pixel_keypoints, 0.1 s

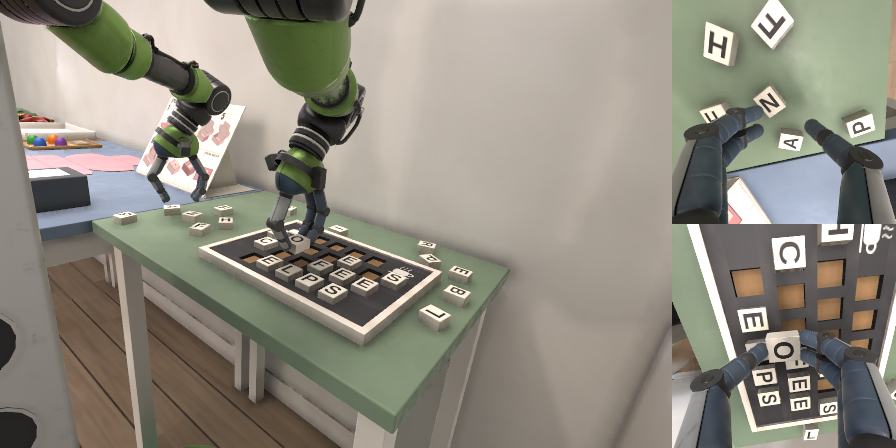R -66 23 610, -10 90 43, 62 -28 73, 32, tips 0 -25 145, 12 24 146, -12 24 146. L -354 -67 816, -7 94 33, -87 11 -49, 45, tips 0 32 146, 12 -30 147, -12 -30 147. Base. Camera 296, 9 -94 -32

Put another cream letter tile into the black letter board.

R452420566441519575455509554t500509498i500493498m500493498 L332376541322453543349452534t500500500i500501500m500500500 B500500500
